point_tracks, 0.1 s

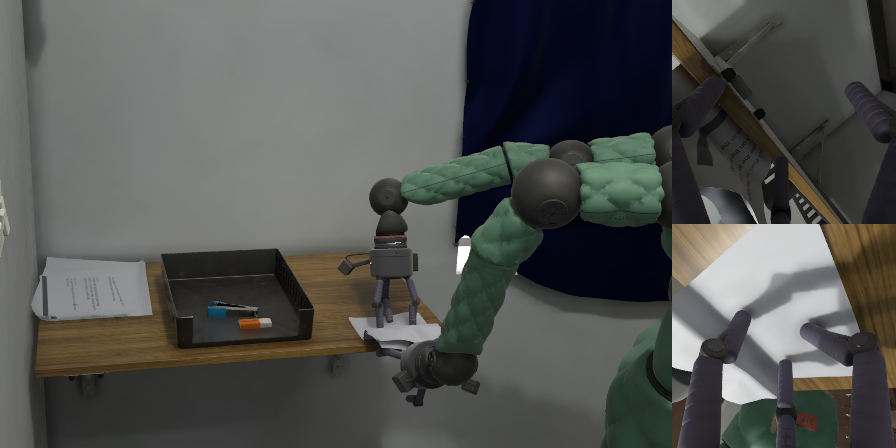R 112 193 1815, 4 100 0, -25 1 97, 62. L 131 267 1746, -24 18 95, 8 98 -16, 102. Camera 1591, 4 -95 -30
0: (390.3, 260.5, 1.815)
1: (399.1, 324.3, 1.775)
2: (386.2, 320.3, 1.855)
10: (426.3, 363.9, 1.632)
11: (408.0, 399.3, 1.736)
12: (401.9, 333.4, 1.756)

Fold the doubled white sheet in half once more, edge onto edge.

0: (390.2, 262.0, 1.816)
1: (400.0, 325.7, 1.772)
2: (385.8, 322.0, 1.857)
10: (426.5, 363.7, 1.632)
11: (408.2, 399.1, 1.736)
12: (402.1, 333.2, 1.756)
